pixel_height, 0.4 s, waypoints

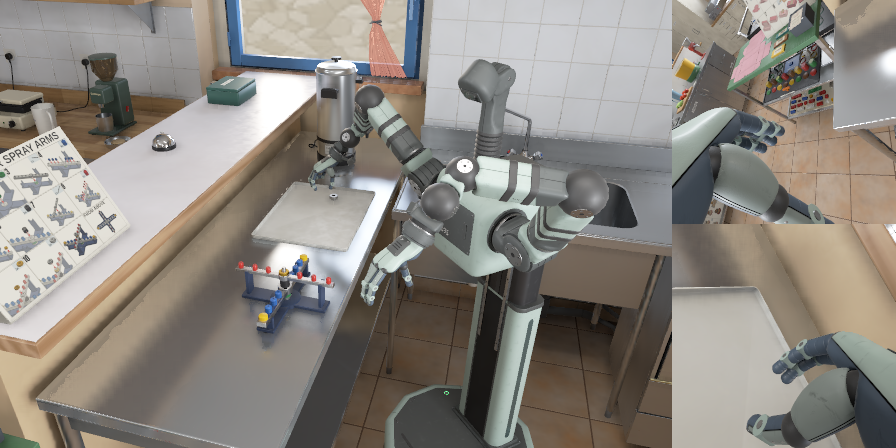R -46 862 1820, 0 100 -1, -100 0 -8, 41, tips 12 12 105, 20 66 105, 6 66 106, -8 34 55. L 101 650 905, 0 100 0, 90 0 43, 81, tips 13 10 103, 18 -89 104, 3 -89 105, -11 -90 102. Base. Camera 1005, 0 49 87, 100 0 0

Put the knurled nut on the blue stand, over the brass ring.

R331180100501512500501t500500500i500501500m500500500r500500500 L386288355
